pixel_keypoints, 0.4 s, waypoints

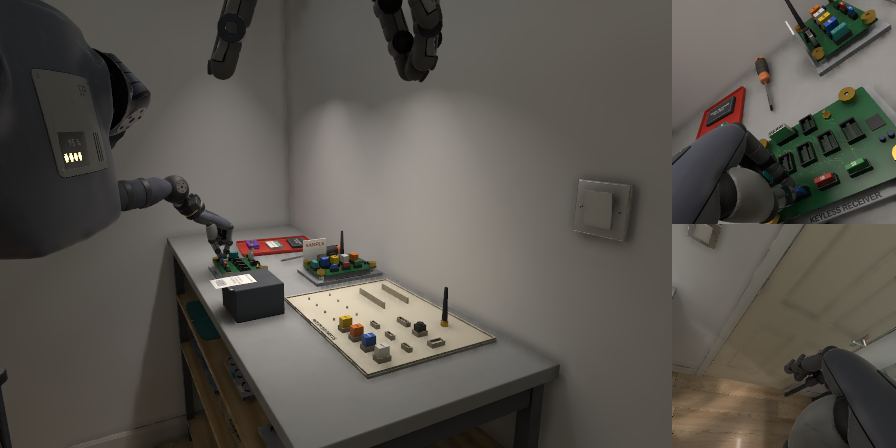R -11 -102 284, 0 98 22, 100 -2 6, 96, tips 15 -12 123, 21 106 124, 4 106 125, -13 107 122, -28 104 102. L -319 85 1276, 3 97 24, -83 16 -54, 0, tips 13 -44 124, 16 -54 126, 7 -43 70, -10 -41 62, -21 -40 56. Base. Camera 414, 0 -98 -21

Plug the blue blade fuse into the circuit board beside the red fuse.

R482068516392253513574254513 L383490504382553503389551503t502494498i501509497m500500499r500501500l501500499 B500500499
